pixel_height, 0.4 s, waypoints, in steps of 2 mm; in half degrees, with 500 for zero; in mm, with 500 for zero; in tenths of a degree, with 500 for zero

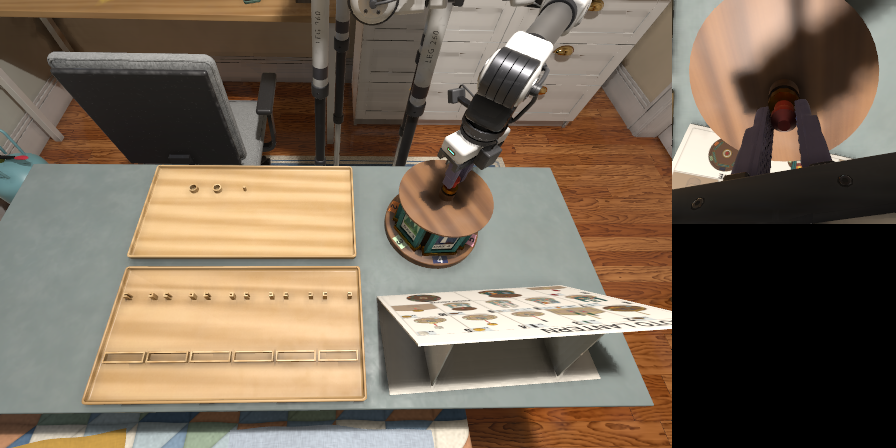R 248 515 415, 0 100 0, 84 0 54, 21. Base. Camera 1509, 2 86 51, 100 -2 0

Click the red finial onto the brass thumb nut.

R454177497500500500514 B500500500
